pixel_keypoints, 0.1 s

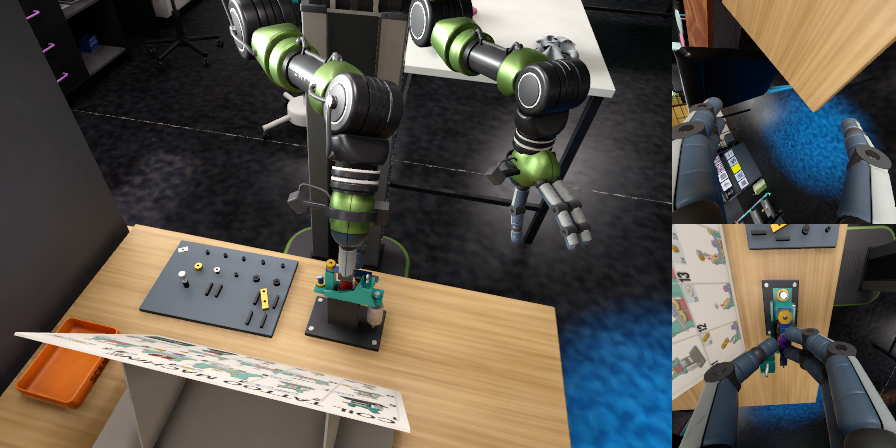R 20 59 652, 0 65 76, 15 -75 65, 6, tips 0 -15 145, 12 10 147, -12 6 147. L 338 21 713, 20 98 6, -21 -1 98, 126, tips 0 75 145, 12 -74 147, -12 -74 147. Base. Camera 1533, 1 -69 -72

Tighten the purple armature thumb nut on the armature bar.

R514475499512567502513550496t500511497i500494497m500495498 L693409500i500500500m500500500 B500500500
